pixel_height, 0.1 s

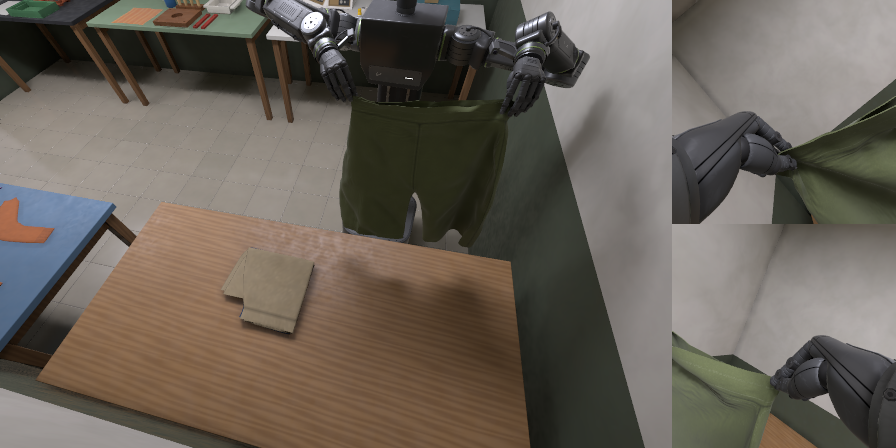R 23 428 684, 42 74 -52, 0 -58 -82, 0, tips 12 38 104, 20 37 104, 4 44 107, -11 38 102, -23 40 92. L 369 429 602, -26 81 -52, 26 58 77, 0, tips 13 -33 106, 20 -42 106, 2 -40 106, -11 -38 102, -23 -40 92. Base. Camera 1045, -3 82 57, 100 4 0

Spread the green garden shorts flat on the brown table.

R350095615500500500500t503518491i496492496m500490495r500500500 L505111615501500500500t503474488i496515494m502507496l500500500 B464497500
